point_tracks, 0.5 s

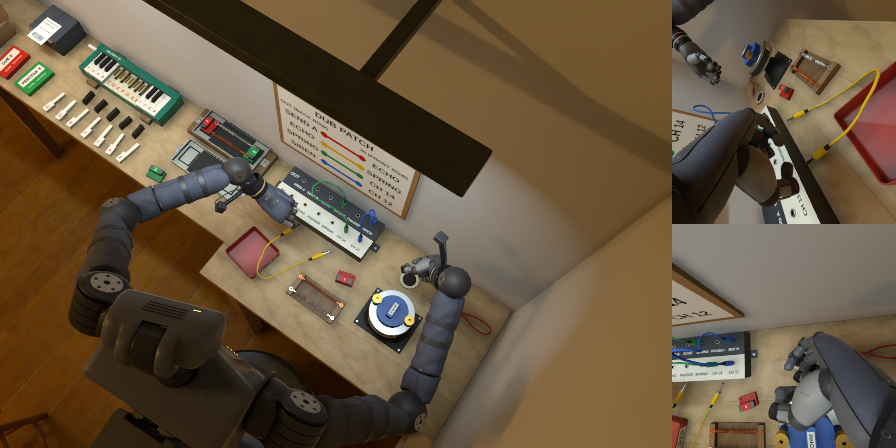R 186 106 1530, -74 7 67, 64 -23 73, 13, tips 18 27 107, 18 66 108, 7 43 74, -10 40 66, -21 39 60. L -145 -20 1670, 22 19 96, -72 -63 29, 13, tips 18 -27 106, 17 -67 107, 7 -43 74, -10 -40 66, -21 -39 60. Base. Camera 1647, 2 -37 -93
0: (447.0, 262.9, 1.450)
1: (403.3, 265.7, 1.518)
2: (410.3, 262.1, 1.542)
3: (0.018, 0.027, 0.107)
4: (0.018, 0.066, 0.108)
5: (0.007, 0.043, 0.074)
6: (-0.010, 0.040, 0.066)
7: (-0.021, 0.039, 0.060)
10: (269.7, 206.5, 1.555)
11: (279.7, 212.2, 1.675)
12: (287.6, 219.4, 1.665)
13: (0.018, -0.027, 0.106)
14: (0.017, -0.067, 0.107)
15: (0.007, -0.043, 0.074)
16: (-0.010, -0.040, 0.066)
17: (-0.021, -0.039, 0.060)
base: (0.000, 0.000, 0.000)

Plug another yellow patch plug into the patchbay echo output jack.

0: (453.5, 266.5, 1.450)
1: (408.2, 265.3, 1.513)
2: (414.8, 262.3, 1.538)
3: (0.017, 0.027, 0.107)
7: (-0.021, 0.039, 0.059)
10: (273.9, 214.8, 1.577)
11: (284.8, 217.8, 1.696)
12: (291.7, 226.2, 1.687)
13: (0.017, -0.027, 0.106)
15: (0.007, -0.043, 0.073)
